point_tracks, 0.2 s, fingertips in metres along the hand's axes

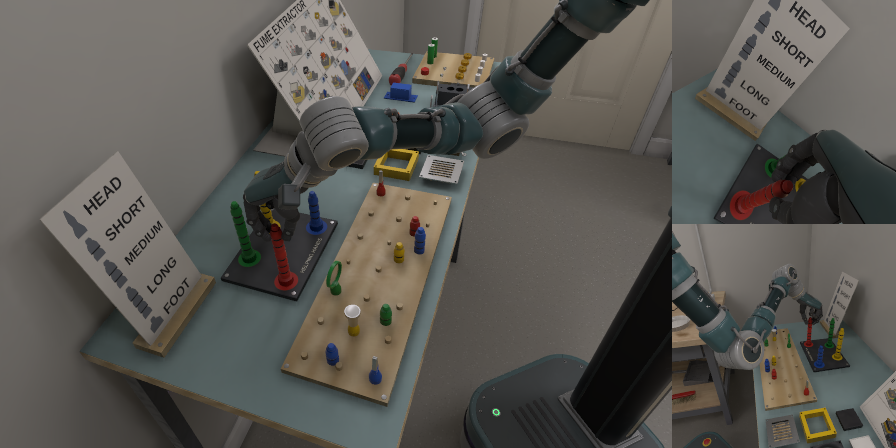R -94 14 769, 6 71 70, -93 -21 30, 13, tips 13 32 124, 24 61 125, 5 60 126, -10 43 56, -22 41 51. Base. Camera 1487, -7 -72 -69
0: (263.4, 171.9, 0.685)
1: (285.2, 234.0, 0.764)
2: (266.4, 229.4, 0.773)
3 thumb: (0.013, 0.032, 0.124)
4 index: (0.024, 0.061, 0.125)
5 middle: (0.005, 0.060, 0.126)
6 ring: (-0.010, 0.043, 0.056)
7 little: (-0.022, 0.041, 0.051)
base: (0.000, 0.000, 0.000)

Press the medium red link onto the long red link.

0: (261.3, 153.6, 0.663)
1: (285.0, 219.7, 0.741)
2: (264.0, 214.8, 0.752)
3 thumb: (0.013, 0.030, 0.124)
4 index: (0.024, 0.062, 0.125)
5 middle: (0.005, 0.061, 0.126)
7 little: (-0.021, 0.041, 0.052)
